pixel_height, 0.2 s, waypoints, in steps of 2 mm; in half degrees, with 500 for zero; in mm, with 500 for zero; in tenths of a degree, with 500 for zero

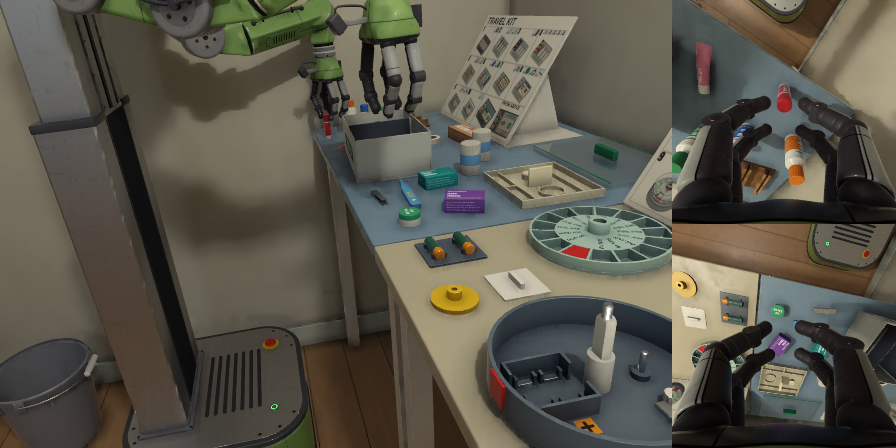R 70 150 750, 0 100 0, -37 0 93, 24, tips 18 -20 147, 18 20 147, -18 20 147, -18 -19 146. L -44 279 1364, 0 100 0, -63 0 78, 29, tips 19 23 147, 18 -23 147, -18 -22 147, -18 22 146. Base. Camera 1147, -4 41 91, 99 11 0

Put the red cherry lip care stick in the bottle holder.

R391103499500500500501t500499500i500500500m500500500r500500500 L330112434500501500500t500500500i500500500m500500500r500501501 B500500500
